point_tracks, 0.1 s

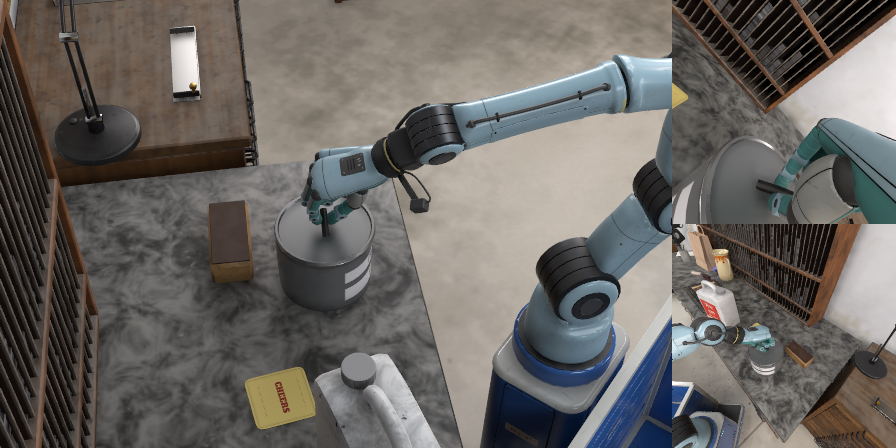R -20 -12 1708, -24 49 84, -96 -3 -26, 0, tips 18 43 147, 20 65 149, 7 52 84, -11 48 75, -25 47 67. Camera 1378, -2 -69 -72
0: (340.5, 178.2, 1.607)
1: (328.7, 215.8, 1.711)
2: (317.2, 215.5, 1.705)
3: (0.018, 0.043, 0.147)
4: (0.020, 0.065, 0.149)
5: (0.007, 0.052, 0.084)
6: (-0.011, 0.048, 0.075)
7: (-0.025, 0.047, 0.067)

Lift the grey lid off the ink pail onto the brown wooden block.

0: (340.4, 174.1, 1.601)
1: (328.6, 212.1, 1.704)
2: (317.0, 211.8, 1.699)
3: (0.023, 0.081, 0.129)
4: (0.027, 0.029, 0.128)
5: (0.007, 0.052, 0.081)
6: (-0.011, 0.048, 0.072)
7: (-0.024, 0.047, 0.065)
